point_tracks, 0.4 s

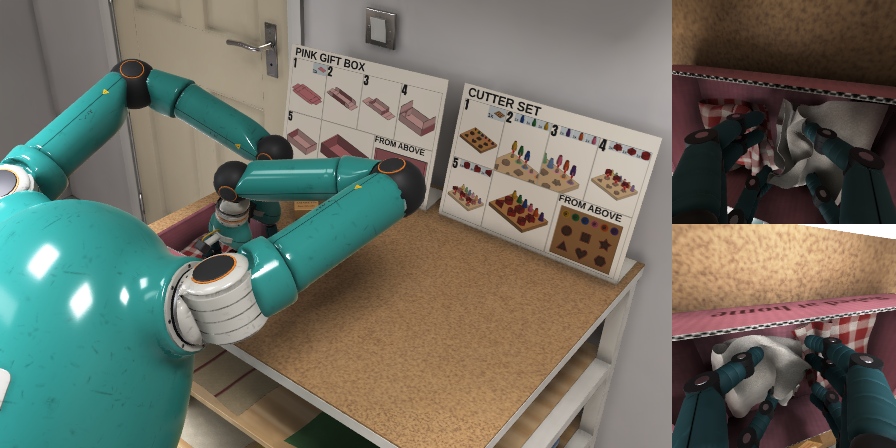R -211 86 1489, -15 68 72, -78 -53 34, 45, tips 0 -31 145, 12 30 146, -12 31 147. L -174 49 1550, -25 76 60, 78 53 -34, 45, tips 0 32 146, 12 -30 146, -12 -30 147. Base. Camera 897, 0 -85 -53
0: (230.2, 225.3, 1.403)
1: (239.4, 276.2, 1.478)
2: (215.3, 258.1, 1.500)
3: (0.000, -0.031, 0.145)
4: (0.012, 0.030, 0.146)
5: (-0.012, 0.031, 0.147)
10: (260.9, 201.1, 1.477)
11: (261.5, 255.5, 1.539)
12: (237.8, 238.4, 1.560)
13: (0.000, 0.032, 0.146)
14: (0.012, -0.030, 0.146)
15: (-0.012, -0.030, 0.147)
base: (0.000, 0.000, 0.000)

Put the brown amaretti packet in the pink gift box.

0: (230.2, 224.5, 1.403)
1: (238.0, 274.8, 1.480)
2: (214.2, 256.3, 1.501)
10: (260.7, 201.1, 1.478)
11: (259.6, 254.8, 1.540)
12: (236.2, 237.0, 1.561)
13: (0.000, 0.032, 0.145)
15: (-0.012, -0.030, 0.146)
